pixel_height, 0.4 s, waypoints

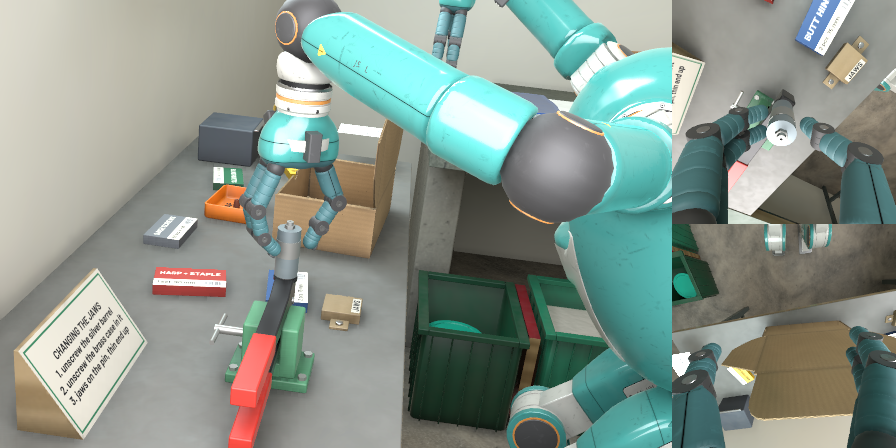R 199 201 1286, 0 100 0, -23 0 -97, 126, tips 0 -75 146, 12 74 147, -12 74 147. L -17 340 842, 0 100 0, 91 0 43, 32, tips 0 25 145, 12 -24 147, -12 -24 147. Base. Camera 480, 4 35 93, 99 -10 0

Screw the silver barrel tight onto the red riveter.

L289236139501406501489t500495500i500505500m500505500 B500500500
